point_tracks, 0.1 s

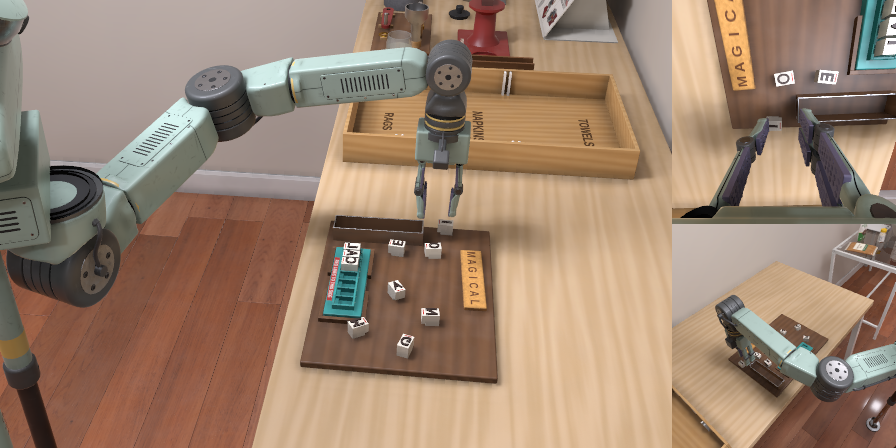R 171 -34 1401, 0 83 56, -99 -9 13, 38. Base. Camera 852, 0 -82 -57
0: (442.0, 140.0, 1.333)
1: (454.0, 204.5, 1.397)
2: (419.1, 201.4, 1.404)
base: (0.000, 0.000, 0.000)

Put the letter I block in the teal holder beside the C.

0: (451.2, 141.5, 1.349)
1: (463.1, 204.8, 1.414)
2: (428.6, 201.8, 1.422)
